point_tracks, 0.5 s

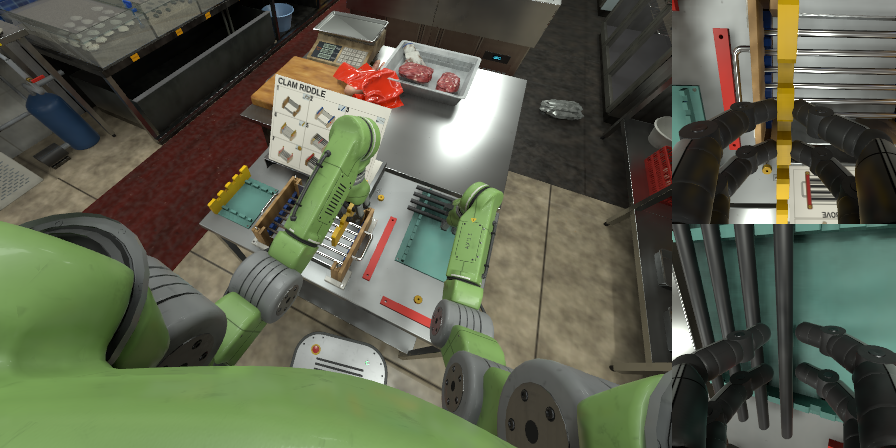R 398 -13 847, 17 17 97, -41 91 -9, 18, tips 18 -17 146, 18 17 147, -18 17 147, -18 -17 147. L 33 -33 674, -1 49 87, -89 -40 22, 6, tips 18 11 145, 18 -11 146, -18 -11 145, -18 11 145. Base. Head 13 60. Camera 788, 0 -50 -87
0: (462.0, 211.8, 0.730)
1: (452.5, 214.4, 0.849)
2: (448.4, 224.3, 0.845)
3: (0.018, -0.017, 0.146)
4: (0.018, 0.017, 0.147)
5: (-0.018, 0.017, 0.147)
6: (-0.018, -0.017, 0.147)
10: (349.3, 183.2, 0.569)
11: (342.6, 209.1, 0.677)
12: (351.2, 212.7, 0.671)
13: (0.018, 0.011, 0.145)
14: (0.018, -0.011, 0.146)
15: (-0.018, -0.011, 0.145)
16: (-0.018, 0.011, 0.145)
base: (0.000, 0.000, 0.000)
head: (0.228, 1.045)

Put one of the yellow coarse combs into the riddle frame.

0: (461.9, 211.8, 0.730)
1: (452.4, 214.3, 0.849)
2: (448.3, 224.3, 0.845)
5: (-0.018, 0.017, 0.146)
6: (-0.018, -0.016, 0.147)
10: (354.6, 205.8, 0.601)
11: (348.6, 227.7, 0.707)
12: (354.9, 230.5, 0.702)
13: (0.018, -0.005, 0.137)
14: (0.018, 0.013, 0.134)
15: (-0.018, 0.012, 0.133)
16: (-0.018, -0.012, 0.133)
head: (0.226, 1.042)
